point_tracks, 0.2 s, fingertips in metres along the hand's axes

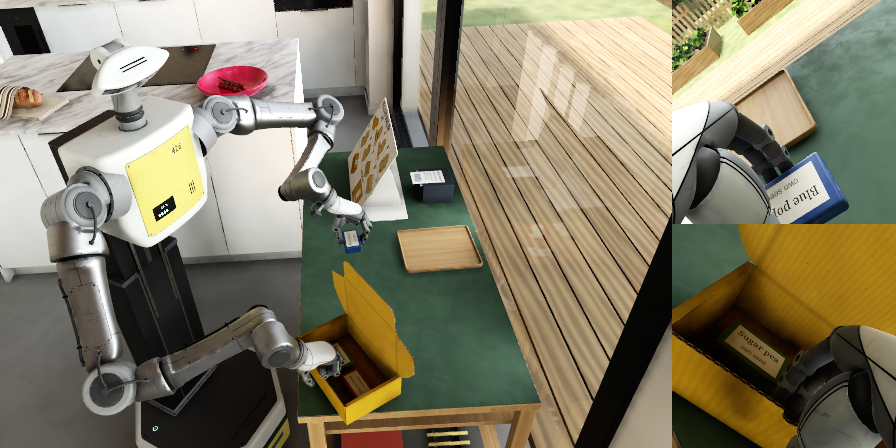R -38 371 1313, 5 79 62, 86 -35 38, 38, tips 14 24 134, 25 77 136, 6 77 135, -11 43 71. L 47 45 1601, 5 79 62, -99 12 -7, 43, tips 14 -20 134, 26 -80 135, 7 -80 135, -11 -47 60. Base. Camera 1967, -5 -79 -61
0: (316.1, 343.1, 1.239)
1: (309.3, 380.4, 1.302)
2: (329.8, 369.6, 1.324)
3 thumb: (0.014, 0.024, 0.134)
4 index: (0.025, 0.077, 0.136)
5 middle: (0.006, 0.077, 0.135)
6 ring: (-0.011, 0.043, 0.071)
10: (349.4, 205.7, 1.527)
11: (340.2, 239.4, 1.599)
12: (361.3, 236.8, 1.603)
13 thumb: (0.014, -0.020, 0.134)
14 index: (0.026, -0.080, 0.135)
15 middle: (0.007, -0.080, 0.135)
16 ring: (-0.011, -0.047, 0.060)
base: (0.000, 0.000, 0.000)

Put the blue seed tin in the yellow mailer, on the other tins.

0: (316.0, 343.1, 1.239)
1: (309.9, 380.1, 1.303)
2: (329.2, 369.9, 1.323)
3 thumb: (0.014, 0.026, 0.134)
4 index: (0.025, 0.074, 0.136)
5 middle: (0.006, 0.075, 0.135)
10: (349.3, 205.6, 1.527)
11: (342.7, 239.0, 1.599)
12: (358.7, 237.1, 1.603)
13 thumb: (0.018, -0.053, 0.125)
14 index: (0.024, -0.065, 0.131)
15 middle: (0.006, -0.064, 0.130)
16 ring: (-0.011, -0.046, 0.061)
